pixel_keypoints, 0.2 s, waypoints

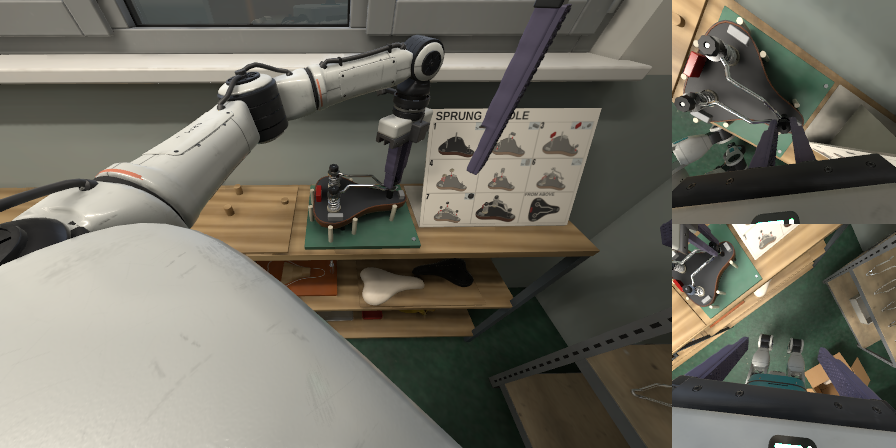R 194 -31 188, 0 69 73, 75 48 -46, 128. L 148 -114 584, 0 69 73, 75 -48 46, 22. Base. Camera 468, 0 -69 -73

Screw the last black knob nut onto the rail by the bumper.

R893133501 L565368501558433487551435515
